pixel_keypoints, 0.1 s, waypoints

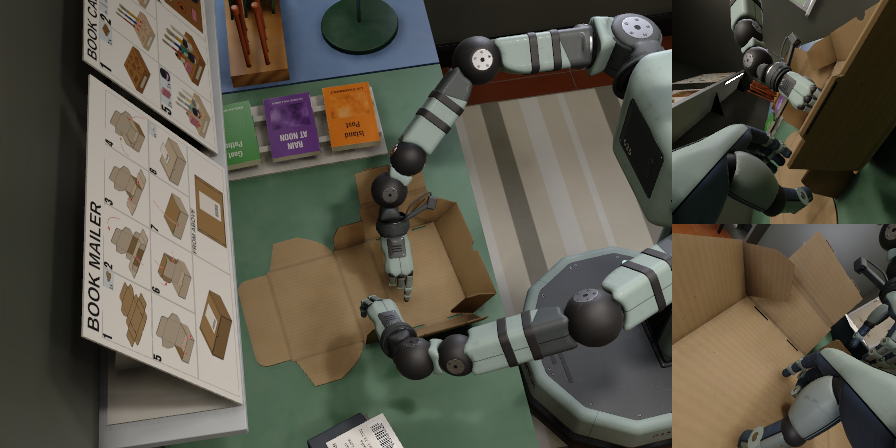R 136 112 1888, 7 57 82, 10 82 -57, 52, tips 17 -6 103, 13 80 106, 5 37 63, -9 33 55. L 80 188 1749, -22 32 92, 25 93 -26, 38, tips 13 -15 105, 17 -65 106, 3 -66 105, -10 -64 102. Base. Camera 1653, -7 -55 -83

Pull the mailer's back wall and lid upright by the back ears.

R567542509565565508570607512t501500500i499497500m500500500r500500501 L559626501544667502538632500t500487497i500507499m500504499r500502500 B500500500
